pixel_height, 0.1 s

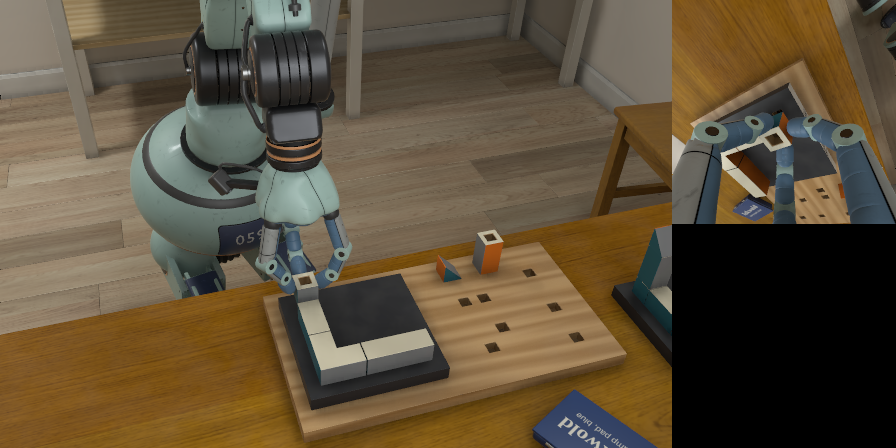R -37 579 617, 3 99 -15, 69 9 72, 20, tips 0 -20 146, 11 6 143, -18 12 146. Base. Camera 658, 0 63 78, 100 -1 0

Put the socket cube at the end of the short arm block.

R301279074500500500485t500505498i500500500m505493497
